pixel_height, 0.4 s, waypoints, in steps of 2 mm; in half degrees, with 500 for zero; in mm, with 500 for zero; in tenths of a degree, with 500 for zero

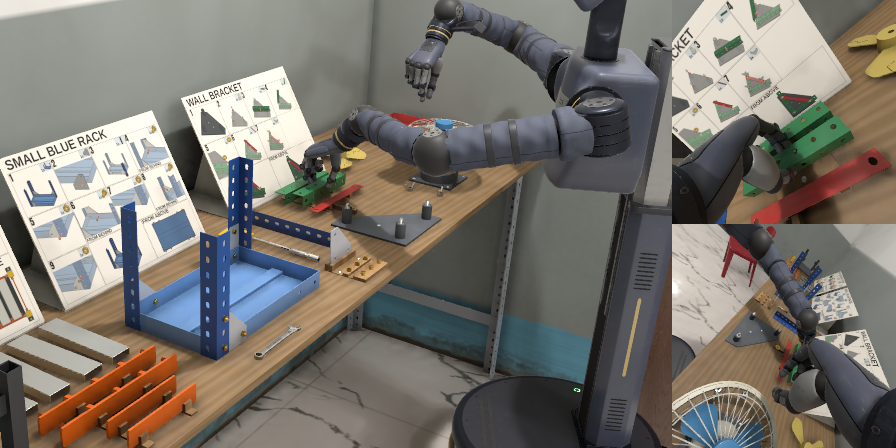R 257 585 2218, 0 100 -1, -58 0 -82, 7, tips 15 31 124, 15 63 125, 6 43 74, -10 40 66, -21 39 59. L 4 793 2117, -7 100 4, 86 8 -51, 27, tips 15 -26 124, 23 -68 125, 6 -68 125, -9 -41 58, -21 -40 53. Base. Camera 1638, 2 39 92, 100 -5 0

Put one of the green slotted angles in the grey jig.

R425094526t500500500i500499500m500500500r500500500l500500500 L320175431500500500485t502479493i498511498m500510497r499499499l500499499 B500500500
